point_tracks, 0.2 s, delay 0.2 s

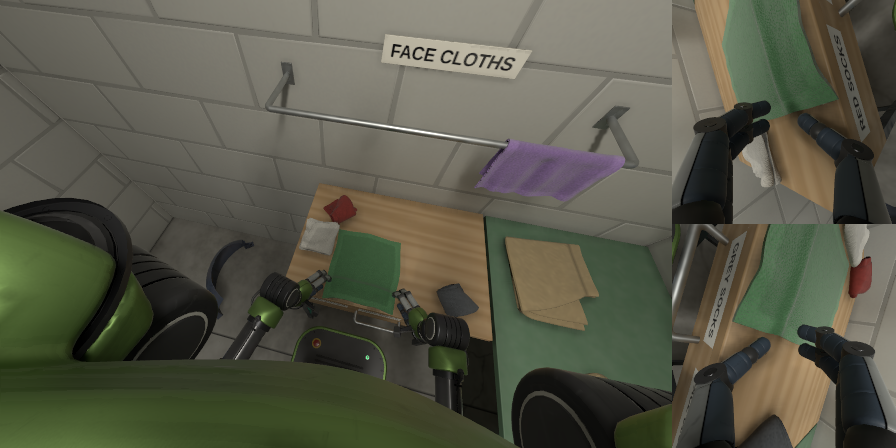R 207 251 772, -27 -27 93, -22 -92 -33, 30, tips 0 -24 145, 12 23 147, -12 23 146. L -45 197 803, 57 -10 82, -48 77 43, 30, tips 0 24 146, 12 -23 147, -12 -23 147. Base. Head 14 60. Camera 1638, 0 -50 -87
0: (420.9, 324.7, 0.661)
1: (399.7, 306.4, 0.781)
2: (397.6, 293.9, 0.764)
3: (0.000, -0.024, 0.145)
4: (0.012, 0.023, 0.147)
5: (-0.012, 0.023, 0.146)
10: (296.7, 293.7, 0.705)
11: (318.2, 286.3, 0.814)
12: (325.0, 276.5, 0.793)
13: (0.000, 0.024, 0.146)
14: (0.012, -0.023, 0.147)
15: (-0.012, -0.023, 0.147)
base: (0.000, 0.000, 0.000)
head: (0.243, 1.046)

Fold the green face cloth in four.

0: (424.1, 321.0, 0.661)
1: (400.3, 304.6, 0.779)
2: (394.6, 294.2, 0.759)
4: (0.012, 0.023, 0.146)
10: (295.1, 289.3, 0.707)
11: (318.2, 284.5, 0.812)
12: (327.3, 278.2, 0.785)
13: (0.000, 0.024, 0.145)
